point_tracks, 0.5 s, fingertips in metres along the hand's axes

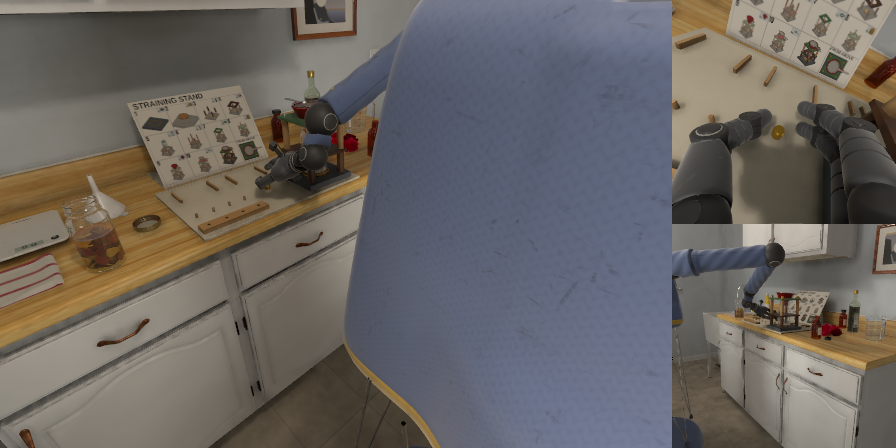R -225 -158 1141, -63 8 77, 55 -65 52, 32, tips 0 -28 176, 15 27 178, -15 28 178. Base. Camera 1426, -2 -85 -52
0: (284.6, 166.4, 1.049)
1: (260.0, 178.8, 1.128)
2: (270.6, 169.5, 1.155)
3 thumb: (0.000, -0.028, 0.176)
4 index: (0.015, 0.027, 0.178)
5 middle: (-0.015, 0.028, 0.178)
base: (0.000, 0.000, 0.000)

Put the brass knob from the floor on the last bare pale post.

0: (274.3, 151.7, 1.044)
1: (259.8, 178.2, 1.126)
2: (270.3, 170.3, 1.156)
3 thumb: (0.000, -0.027, 0.176)
4 index: (0.015, 0.026, 0.178)
5 middle: (-0.015, 0.026, 0.178)
